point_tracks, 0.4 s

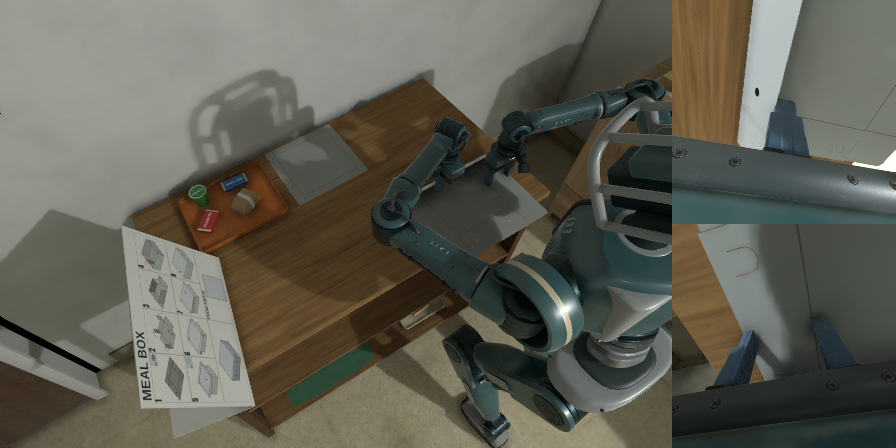R 481 -140 1320, 7 54 84, -87 45 -21, 59. L 295 -110 1262, 7 55 83, 52 69 -50, 0. Base. Camera 1075, -8 -55 -83
0: (506.8, 148.5, 1.220)
1: (507.0, 170.3, 1.329)
2: (485.9, 181.6, 1.312)
10: (444.2, 155.8, 1.162)
11: (440.8, 186.7, 1.257)
12: (436.3, 182.1, 1.267)
base: (0.000, 0.000, 0.000)

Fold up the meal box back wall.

0: (506.6, 149.5, 1.223)
1: (506.9, 171.2, 1.332)
2: (485.9, 182.6, 1.315)
10: (434.1, 141.6, 1.174)
11: (431.4, 173.2, 1.268)
12: (427.1, 168.8, 1.278)
